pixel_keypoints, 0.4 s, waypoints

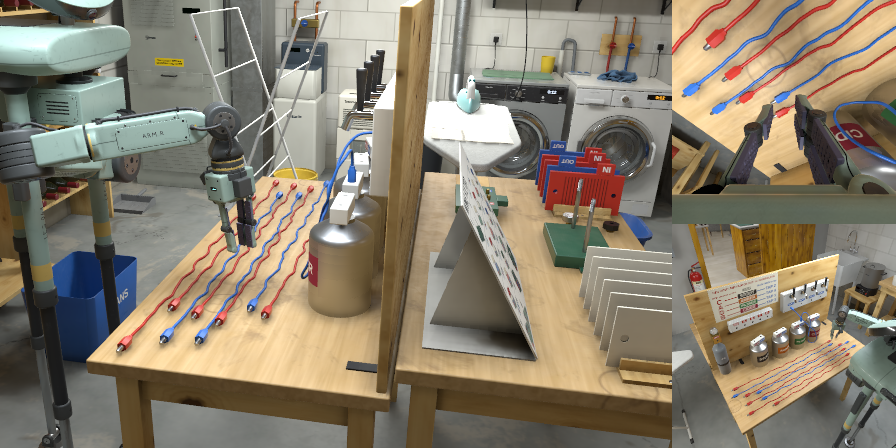R -197 33 1324, 9 94 32, 67 -30 68, 28. Base. Camera 1458, 3 -93 -36

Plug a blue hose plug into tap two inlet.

R403475491394564491418562474 B500500500
